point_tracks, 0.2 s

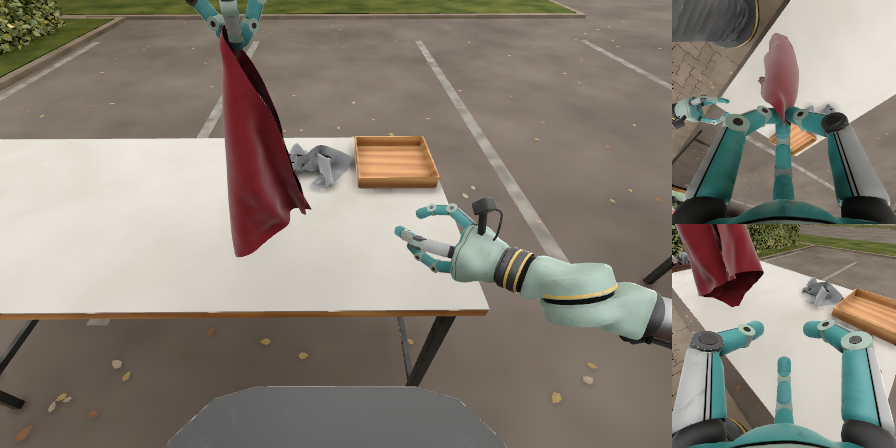R 135 13 545, -68 -31 66, 70 -3 71, 52, tips 0 -34 146, 29 17 146, -29 17 146. L -126 -235 396, -1 70 71, -96 -20 19, 0, tips 0 10 145, 7 -5 144, -4 -4 144. Base. Head 0 45. Camera 1397, 0 -71 -71
0: (481.8, 256.6, 0.465)
1: (401.6, 231.3, 0.520)
2: (423.5, 229.5, 0.571)
3: (0.000, -0.034, 0.146)
4: (0.029, 0.017, 0.146)
5: (-0.029, 0.017, 0.146)
10: (208.0, -101.5, 0.311)
11: (227.5, 35.0, 0.397)
12: (242.0, 36.4, 0.394)
13: (0.000, 0.010, 0.145)
14: (0.007, -0.005, 0.144)
15: (-0.004, -0.004, 0.144)
base: (0.000, 0.000, 0.000)
head: (0.002, 0.784)

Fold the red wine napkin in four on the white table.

0: (481.9, 256.6, 0.465)
1: (401.5, 231.4, 0.519)
2: (423.7, 229.5, 0.571)
10: (207.9, -101.9, 0.310)
11: (227.5, 34.8, 0.397)
12: (241.9, 36.2, 0.394)
13: (0.000, 0.003, 0.141)
14: (-0.002, 0.001, 0.138)
15: (0.004, 0.002, 0.138)
head: (0.003, 0.784)
